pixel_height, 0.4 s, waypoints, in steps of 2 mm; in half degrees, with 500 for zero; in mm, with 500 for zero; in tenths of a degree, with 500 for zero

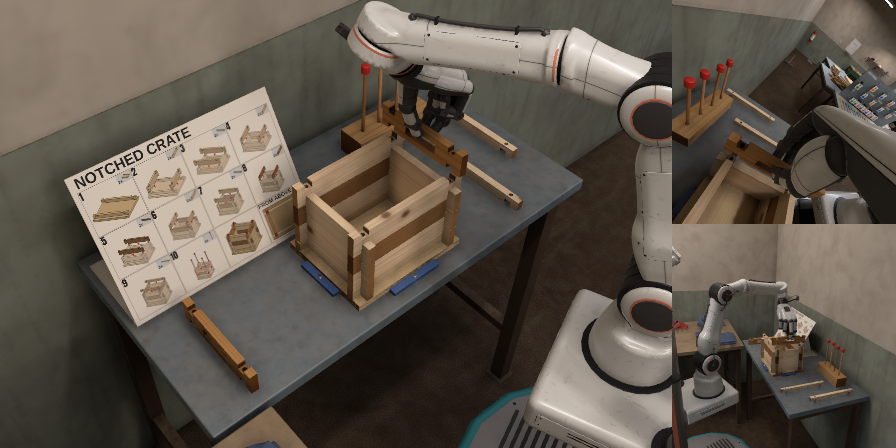R 164 872 1096, 1 100 1, 80 -1 60, 10, tips 21 50 176, 33 81 179, 9 81 178, -14 61 79, -31 59 72. Base. Camera 1925, 0 72 69, 100 0 0

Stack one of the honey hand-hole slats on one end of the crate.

R422128523499500501490t503526491i497485494m499486493r500500500l501500500 B500500500
